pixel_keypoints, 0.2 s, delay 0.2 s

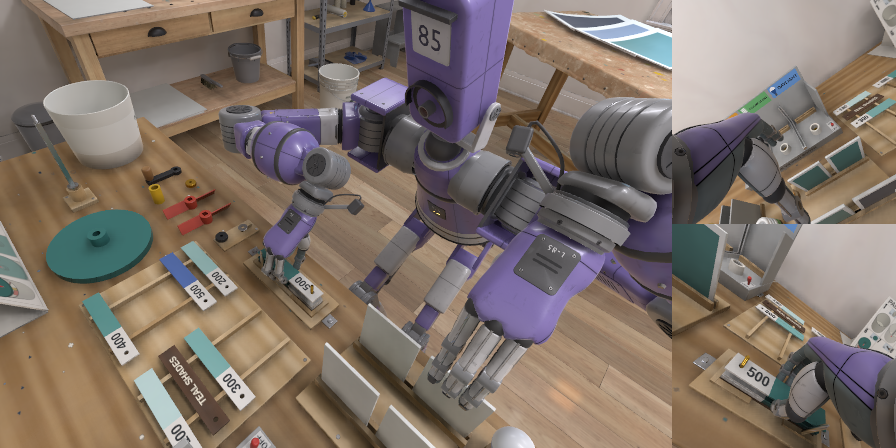R -95 94 732, -8 71 69, -70 45 -55, 25, tips 15 27 124, 24 67 125, 6 67 125, -10 43 56. L 140 116 370, -7 70 71, 69 -48 54, 96, tips 15 12 123, 21 -106 124, 4 -106 125, -13 -107 122. Base. Camera 632, 7 -71 -71

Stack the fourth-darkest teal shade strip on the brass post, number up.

R452512513458567506447578517t502517495i499491497m500491496r500499500 L685558500 B500500500
